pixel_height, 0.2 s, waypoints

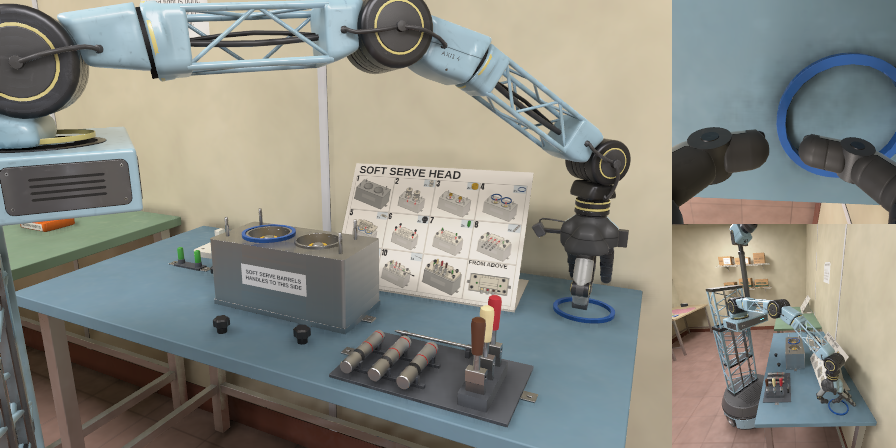R 469 444 1005, 0 100 0, 50 0 87, 19, tips 0 -22 158, 30 124 157, 0 20 160, -30 125 157. Base. Camera 486, -1 26 96, 100 3 0

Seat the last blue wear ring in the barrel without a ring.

R580312017500500500501t500500499i500500500m500500500r500500500 B500500500
